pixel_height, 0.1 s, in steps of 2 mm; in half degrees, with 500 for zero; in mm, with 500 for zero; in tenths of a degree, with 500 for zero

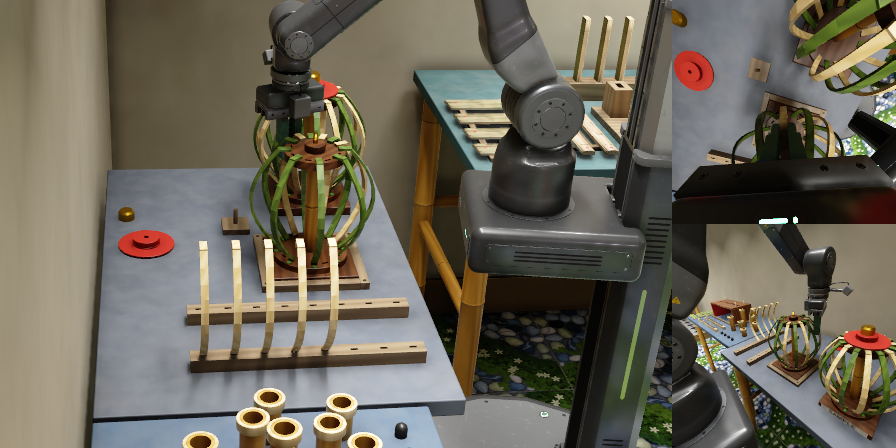R -40 799 1797, 0 100 -1, 85 0 52, 10. Base. Camera 1742, 3 46 89, 100 -5 0

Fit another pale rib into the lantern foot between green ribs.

R287150471500500500490 B500500500
